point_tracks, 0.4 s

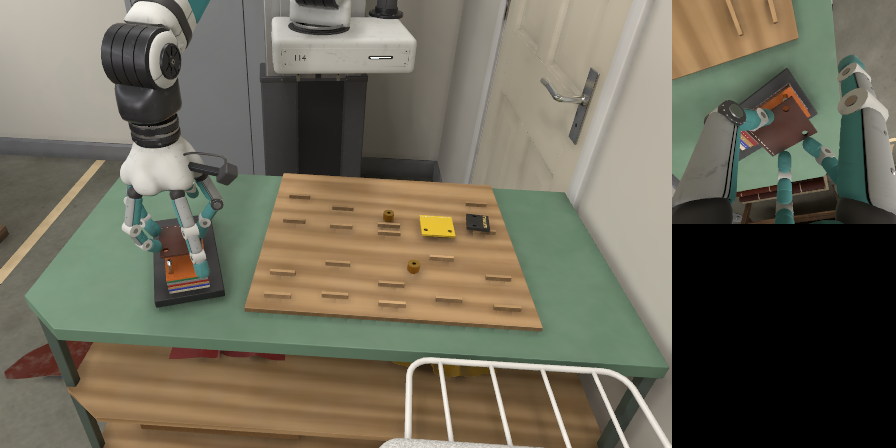R -232 12 740, -3 82 58, -96 14 -25, 50, tips 0 -33 146, 93 -30 144, 19 27 145, -19 27 145, -100 -32 140. Base. Camera 540, 3 -82 -57
0: (160.0, 157.4, 0.671)
1: (199.0, 228.1, 0.749)
2: (148.5, 235.3, 0.731)
3: (0.000, -0.033, 0.146)
4: (0.093, -0.030, 0.144)
5: (0.019, 0.027, 0.145)
6: (-0.019, 0.027, 0.145)
7: (-0.100, -0.032, 0.140)
base: (0.000, 0.000, 0.000)

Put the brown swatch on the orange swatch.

0: (161.5, 157.7, 0.671)
1: (195.0, 229.0, 0.747)
2: (155.3, 234.7, 0.733)
3: (0.000, -0.028, 0.144)
4: (0.094, -0.031, 0.143)
5: (0.018, 0.024, 0.144)
6: (-0.018, 0.024, 0.144)
7: (-0.100, -0.033, 0.140)
